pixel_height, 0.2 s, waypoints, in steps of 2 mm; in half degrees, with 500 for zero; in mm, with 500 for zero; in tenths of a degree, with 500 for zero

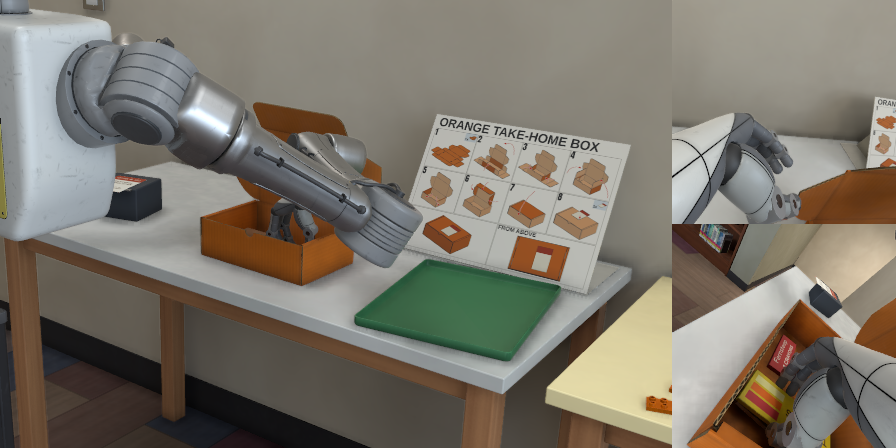R -60 599 1668, 6 100 5, -81 2 59, 41, tips 14 21 134, 25 79 135, 6 79 135, -11 73 132. L -228 396 1897, 63 71 -31, -41 -3 -91, 33, tips 15 -26 134, 25 -75 135, 7 -76 135, -11 -77 132. Base. Camera 1394, 1 31 95, 100 -4 0

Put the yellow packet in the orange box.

R293255393500500500486t499511498i499493499m500497499r500499500 L220121499500500500499t500500500i500500499m500501500 B500500500
